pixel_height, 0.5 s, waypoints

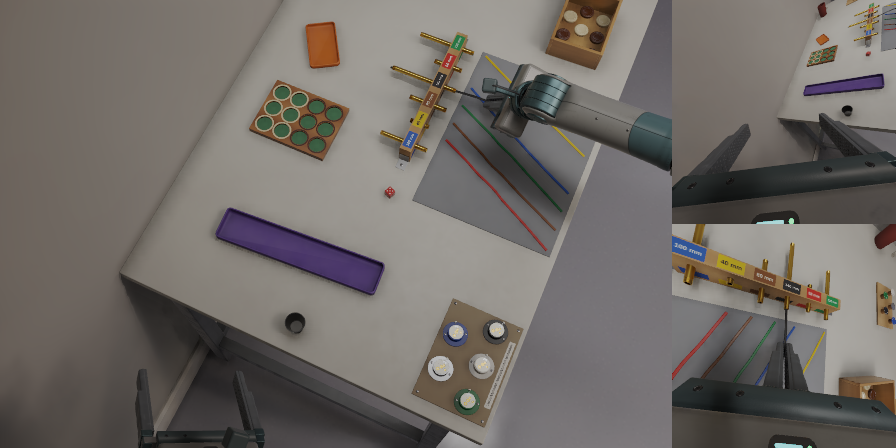R 272 1370 812, -20 85 48, 44 -37 82, 4. L -243 1110 206, -30 55 78, 91 41 6, 128. Base. Camera 1406, -3 93 37, 100 3 0

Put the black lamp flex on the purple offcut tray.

R574129053499500488496 L190381296500500500500 B500500500
